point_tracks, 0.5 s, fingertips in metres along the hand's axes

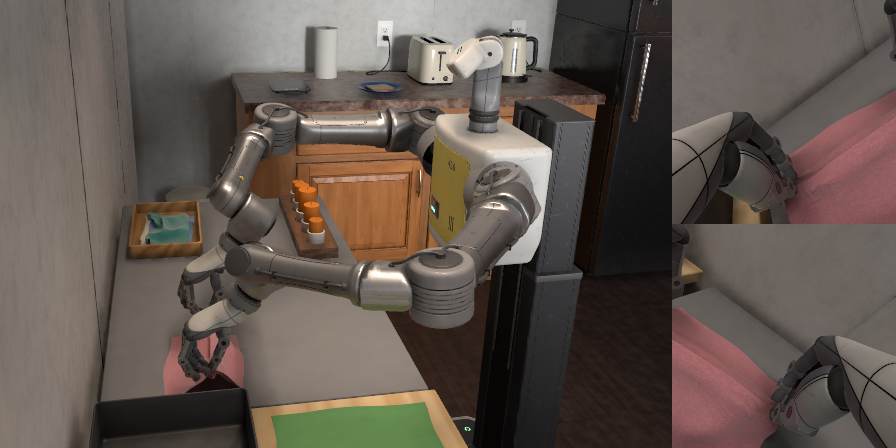R -275 187 1604, -3 93 37, -98 5 -20, 0, tips 17 41 134, 24 56 133, 6 55 131, -11 73 131. L -238 264 1424, -5 93 37, 98 -4 21, 0, tips 17 -44 134, 24 -54 132, 6 -54 131, -11 -73 131. Base. Camera 853, 3 -93 -38
0: (201.7, 260.2, 1.559)
1: (208.5, 312.0, 1.606)
2: (198.8, 312.7, 1.602)
3 thumb: (0.017, 0.041, 0.134)
4 index: (0.024, 0.056, 0.133)
5 middle: (0.006, 0.055, 0.131)
6 ring: (-0.011, 0.073, 0.131)
10: (205.7, 308.1, 1.379)
11: (212.2, 365.0, 1.426)
12: (201.3, 365.8, 1.421)
13 thumb: (0.017, -0.044, 0.134)
14 index: (0.024, -0.054, 0.132)
15 middle: (0.006, -0.054, 0.131)
16 ring: (-0.011, -0.073, 0.131)
base: (0.000, 0.000, 0.000)

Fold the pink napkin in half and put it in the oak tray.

0: (201.1, 241.2, 1.542)
1: (207.5, 294.1, 1.590)
2: (197.7, 294.7, 1.586)
3 thumb: (0.019, 0.049, 0.132)
4 index: (0.023, 0.051, 0.131)
5 middle: (0.006, 0.052, 0.130)
10: (204.8, 286.0, 1.362)
11: (211.5, 344.4, 1.409)
12: (200.4, 345.2, 1.404)
13 thumb: (0.018, -0.049, 0.132)
14 index: (0.024, -0.052, 0.132)
15 middle: (0.006, -0.052, 0.130)
